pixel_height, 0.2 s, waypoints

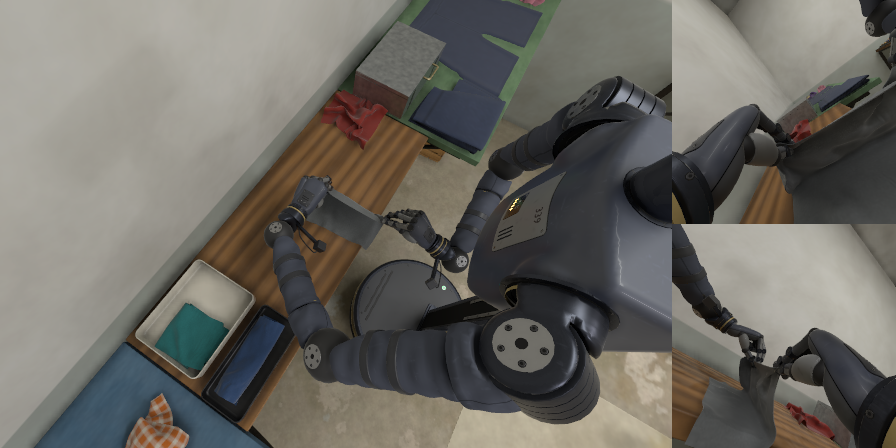R 194 767 328, -80 35 49, -30 -94 18, 0, tips 14 49 124, 24 52 126, 4 44 124, -10 43 56, -22 42 51. L 28 770 428, 37 70 61, -37 71 -60, 0, tips 14 -39 125, 22 -48 125, 8 -51 127, -11 -43 56, -22 -42 51. Base. Camera 876, 6 92 38, 100 -7 0

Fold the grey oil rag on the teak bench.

R383224100499500499500t504521491i496485494m501493496r500500500l500500500 L325191097501500500500t504474490i497512495m496513493r500500500l500500500 B500500500
